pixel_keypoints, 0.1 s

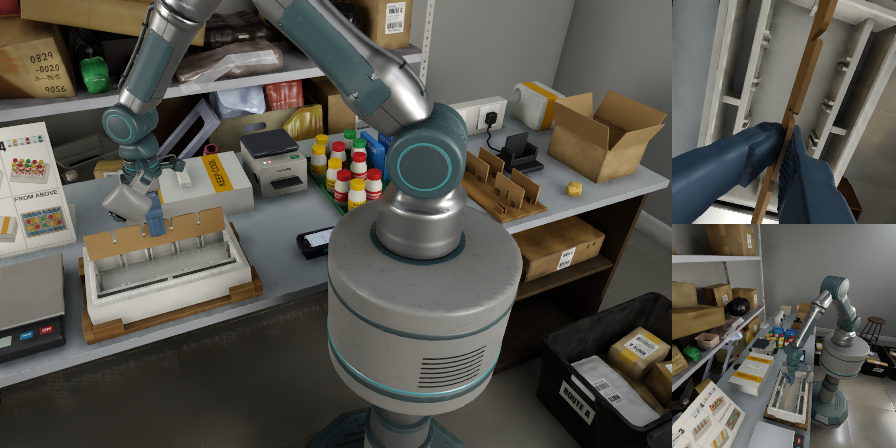R -381 10 1085, -1 82 57, 41 53 -75, 3. Base. Camera 790, 1 -81 -58

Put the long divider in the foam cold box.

R312444505323512502324518507 B500500500
